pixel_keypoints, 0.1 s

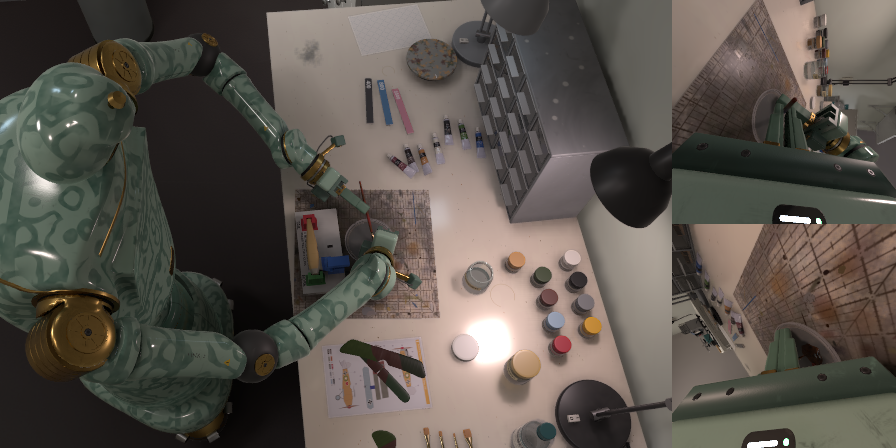R 116 34 1473, 21 -34 92, -23 89 38, 0. L 59 -38 1456, 77 60 22, 17 14 -97, 4. Base. Camera 1354, 3 -44 -90

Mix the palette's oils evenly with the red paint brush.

R542553505550517505548529505 L482423501523473504522473499 B500500500
